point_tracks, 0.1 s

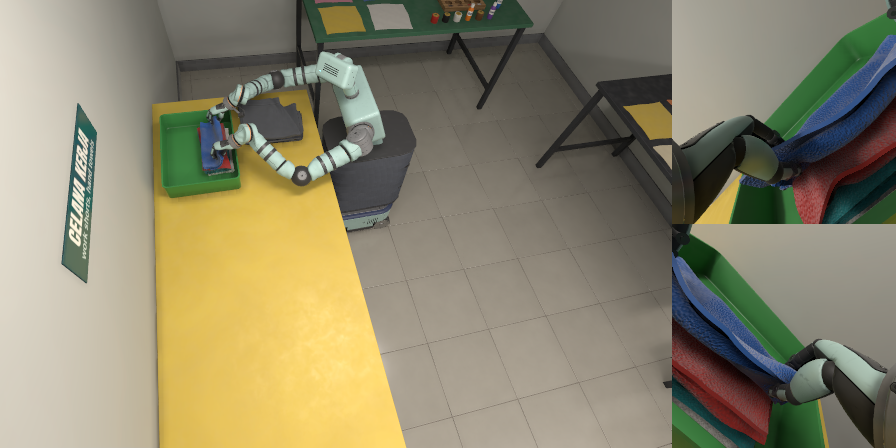R -574 -478 1873, -37 52 77, -90 2 -44, 4, tips 13 30 105, 17 47 106, 3 47 105. L -528 -303 1776, -37 52 77, 90 -2 44, 6, tips 13 -27 106, 18 -45 105, 4 -45 106. Base. Camera 1532, 9 -49 -87
0: (216.9, 102.4, 1.780)
1: (216.1, 121.9, 1.878)
2: (210.7, 121.4, 1.867)
3: (0.013, 0.030, 0.105)
4: (0.017, 0.047, 0.106)
5: (0.003, 0.047, 0.105)
10: (221.1, 136.9, 1.684)
11: (220.0, 155.5, 1.782)
12: (214.1, 155.1, 1.770)
13: (0.013, -0.027, 0.106)
14: (0.018, -0.045, 0.105)
15: (0.004, -0.045, 0.106)
base: (0.000, 0.000, 0.000)

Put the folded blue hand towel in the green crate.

0: (216.8, 102.3, 1.780)
1: (215.6, 121.7, 1.877)
2: (211.1, 121.3, 1.868)
3: (0.014, 0.047, 0.099)
4: (0.016, 0.036, 0.101)
5: (0.004, 0.042, 0.103)
10: (221.0, 136.9, 1.683)
11: (219.4, 155.4, 1.781)
12: (214.6, 155.2, 1.771)
13: (0.014, -0.045, 0.099)
14: (0.017, -0.037, 0.102)
15: (0.004, -0.040, 0.103)
